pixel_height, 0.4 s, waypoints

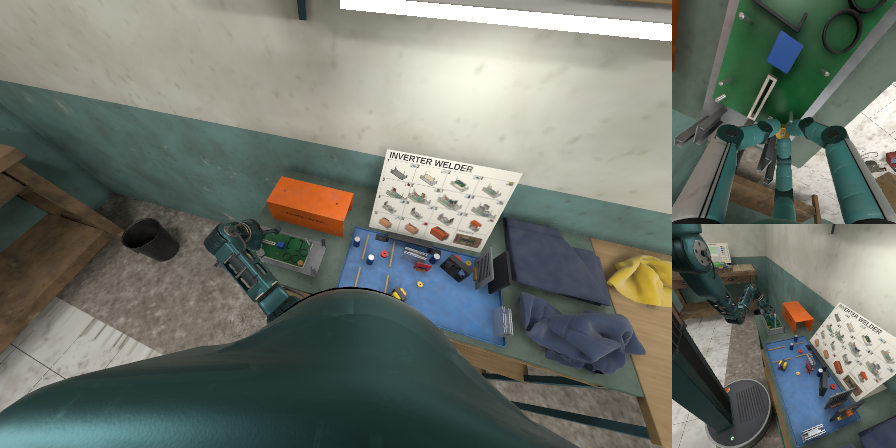R -282 725 354, -7 99 7, -29 5 -96, 11, tips 0 -14 152, 10 6 151, -14 8 152. Base. Camera 764, 0 84 54, 100 0 0

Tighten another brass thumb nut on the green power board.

R256248039500514500523t500532478i466480468m537479466 B500500500
